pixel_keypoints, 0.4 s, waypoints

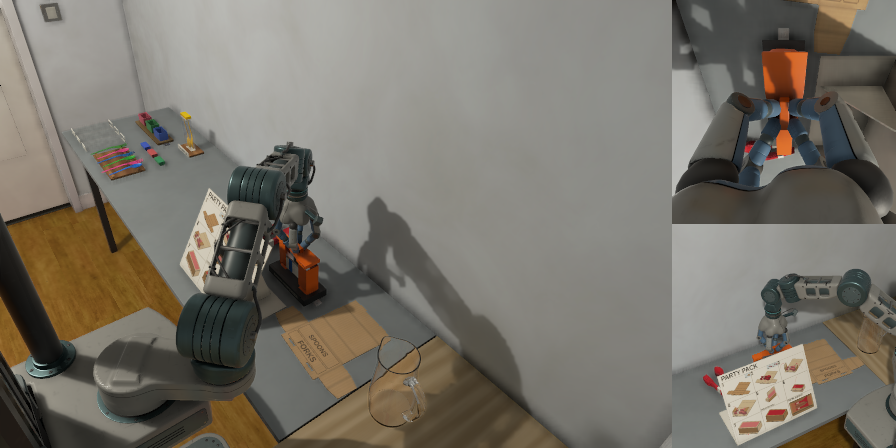R -109 54 1353, -4 80 59, -99 -10 7, 18, tips 0 -18 157, 19 0 157, 0 19 157, -18 0 157. Base. Camera 1012, 4 -80 -60

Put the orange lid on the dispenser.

R460476501465529502457528501t500511495i482500491m502483491r516500491 B500500500
